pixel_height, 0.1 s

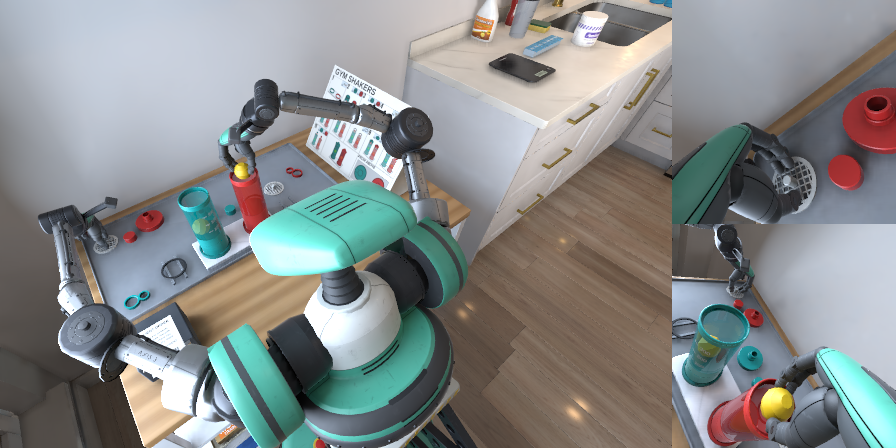R -248 551 673, 1 100 0, -92 1 39, 34, tips 15 22 124, 23 70 125, 6 71 125, -10 43 56, -22 42 51. L -687 761 611, 1 100 1, 61 0 -79, 26, tips 15 -26 125, 23 -67 125, 6 -67 125, -10 -40 66, -21 -39 59. Base. Camera 786, -1 75 66, 100 2 0

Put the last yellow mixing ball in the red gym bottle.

R241166235500500500485t500517496i499491498m500493498r500500500l500500500 L102239025500500500499t500500500i500500500m500501500r500499500l500500500 B500500500
